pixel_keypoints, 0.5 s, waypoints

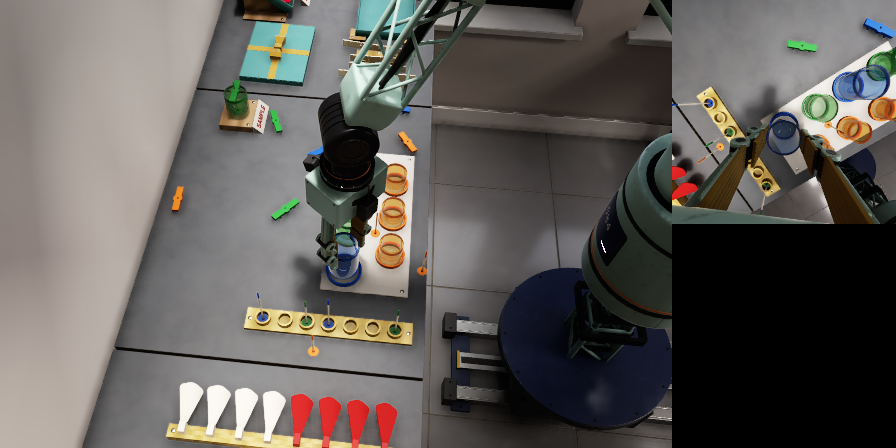R 16 44 1232, -1 55 84, 72 -58 39, 61. Base. Camera 1979, 0 -55 -84

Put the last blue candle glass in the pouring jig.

R509484505493552506521519504 B500500500
